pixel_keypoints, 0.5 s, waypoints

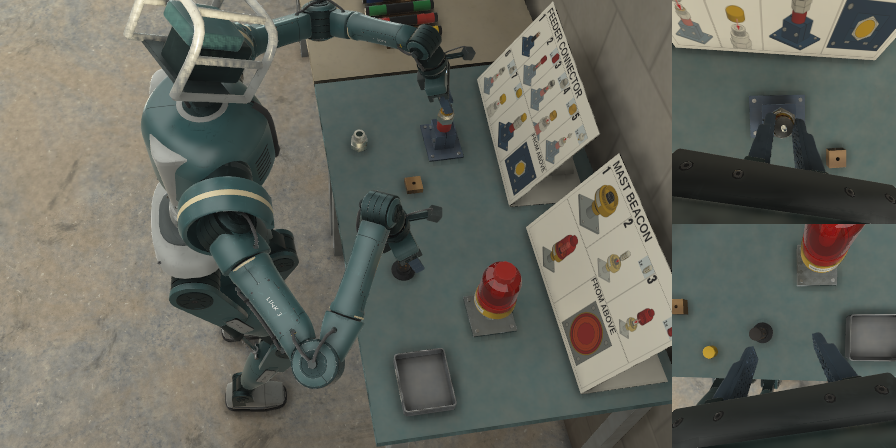R 153 58 1576, 34 41 85, 35 78 -52, 67. L 273 -292 1870, 36 54 76, -10 83 -55, 22. Base. Camera 1564, -1 -54 -84

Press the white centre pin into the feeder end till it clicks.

R558505500565515500582566500 L597275507609333508609320505 B500500500
